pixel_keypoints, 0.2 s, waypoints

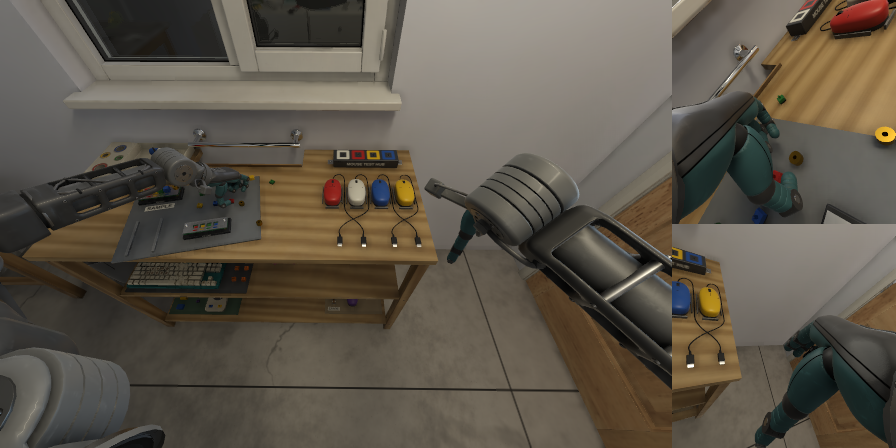R 244 23 471, 0 61 80, 65 -60 46, 96, tips 15 -12 123, 21 106 124, 4 106 125, -13 107 122. L -313 -81 795, 0 60 80, -52 68 -52, 31, tips 16 -15 107, 16 -79 108, 6 -44 74, -10 -40 66. Camera 624, 0 -61 -80

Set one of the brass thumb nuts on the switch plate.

R662449500 L389420514398472511406455514t500500500i500500500m500500500r500500500
